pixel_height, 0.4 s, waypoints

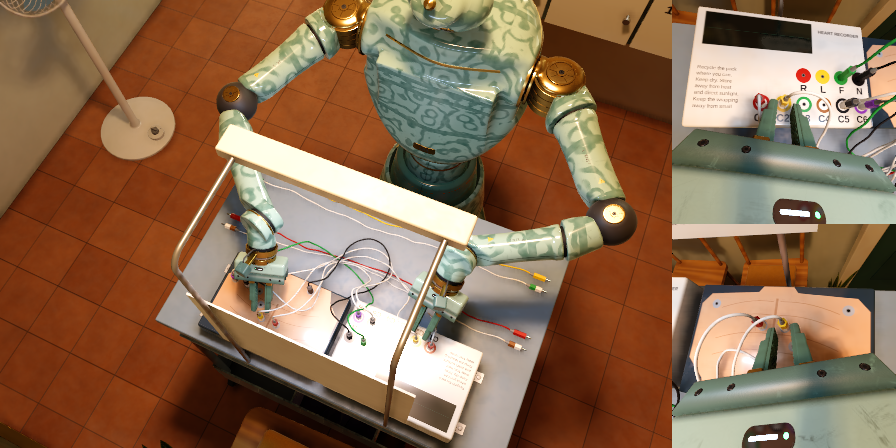R -241 1350 428, -10 75 -66, -99 -1 14, 19. L 113 1331 361, -35 76 -55, -82 2 57, 19. Base. Camera 1429, -5 91 42, 100 5 0

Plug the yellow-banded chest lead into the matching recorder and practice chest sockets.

R260246140535476519500 L456293154511526462500 B500500500
